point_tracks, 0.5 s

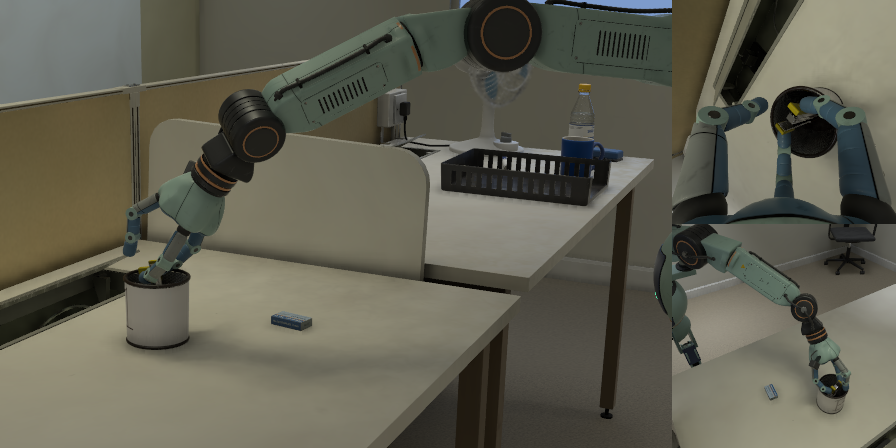R -261 53 1482, -60 72 34, 75 66 -7, 43, tips 0 -29 147, 25 15 147, -25 15 147. Camera 511, 2 -97 -23
0: (195.1, 198.1, 1.441)
1: (130.3, 246.5, 1.484)
2: (163.7, 276.3, 1.480)
3: (0.000, -0.029, 0.147)
4: (0.025, 0.015, 0.147)
5: (-0.025, 0.015, 0.147)

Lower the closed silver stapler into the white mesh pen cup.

0: (195.0, 197.0, 1.441)
1: (127.2, 242.7, 1.484)
2: (166.8, 278.0, 1.479)
3: (0.000, -0.035, 0.146)
4: (0.030, 0.018, 0.146)
5: (-0.030, 0.018, 0.146)
